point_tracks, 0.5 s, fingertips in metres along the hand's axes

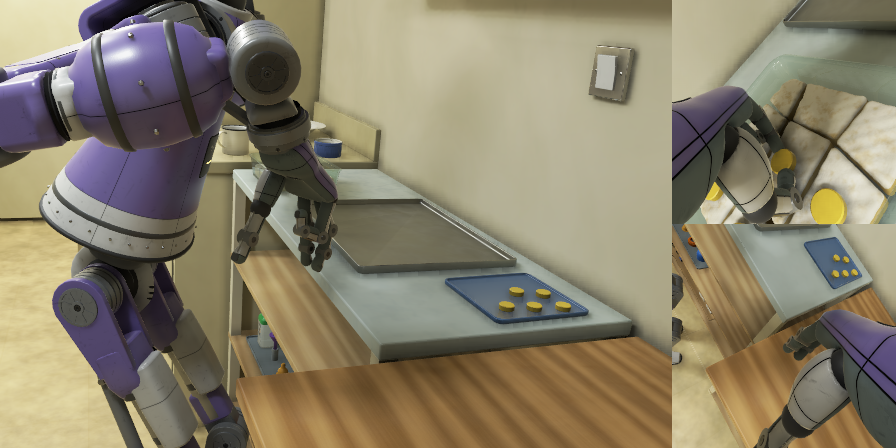R -64 36 777, -24 97 9, 62 8 78, 96, tips 15 -12 123, 23 106 124, 6 106 125, -10 40 66. L -115 -138 1848, -7 95 29, -99 -9 7, 10, tips 17 -29 107, 18 -63 108, 6 -45 64, -10 -42 58. Base. Camera 441, 7 -95 -29
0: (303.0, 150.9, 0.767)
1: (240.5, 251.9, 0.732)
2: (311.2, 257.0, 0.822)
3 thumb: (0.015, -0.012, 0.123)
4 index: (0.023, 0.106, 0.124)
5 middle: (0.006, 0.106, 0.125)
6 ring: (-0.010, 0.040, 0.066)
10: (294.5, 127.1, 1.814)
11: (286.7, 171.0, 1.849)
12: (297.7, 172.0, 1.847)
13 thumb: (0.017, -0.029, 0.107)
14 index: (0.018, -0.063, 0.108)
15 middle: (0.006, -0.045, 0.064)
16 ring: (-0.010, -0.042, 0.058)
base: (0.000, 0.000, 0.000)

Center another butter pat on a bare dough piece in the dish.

0: (303.2, 150.7, 0.767)
1: (240.7, 251.7, 0.732)
2: (311.3, 256.7, 0.822)
5 middle: (0.005, 0.106, 0.125)
10: (294.5, 127.1, 1.814)
11: (286.0, 170.9, 1.850)
12: (298.5, 172.0, 1.847)
13 thumb: (0.017, -0.026, 0.107)
14 index: (0.018, -0.067, 0.108)
16 ring: (-0.010, -0.041, 0.058)
